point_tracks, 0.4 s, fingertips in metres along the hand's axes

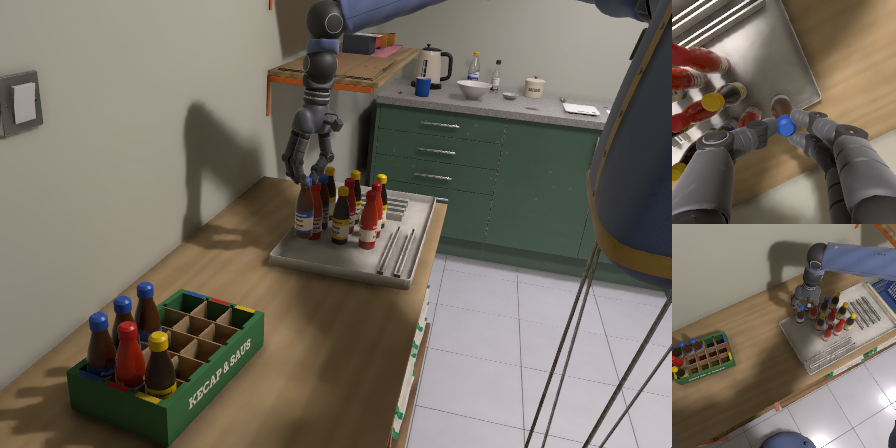R -69 -113 1440, -13 94 33, -72 15 -68, 13, tips 0 -19 176, 15 17 178, -15 17 177. Base. Camera 663, 7 -92 -39
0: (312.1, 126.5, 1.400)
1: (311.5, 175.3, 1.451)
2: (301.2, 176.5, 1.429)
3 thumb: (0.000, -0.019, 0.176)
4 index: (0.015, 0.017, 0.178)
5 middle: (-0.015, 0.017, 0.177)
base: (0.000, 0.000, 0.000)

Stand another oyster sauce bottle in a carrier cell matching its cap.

0: (292.2, 122.7, 1.314)
1: (290.2, 175.0, 1.361)
2: (283.9, 176.0, 1.346)
3 thumb: (0.000, 0.008, 0.163)
4 index: (0.015, -0.004, 0.168)
5 middle: (-0.015, -0.005, 0.168)
base: (0.000, 0.000, -0.001)
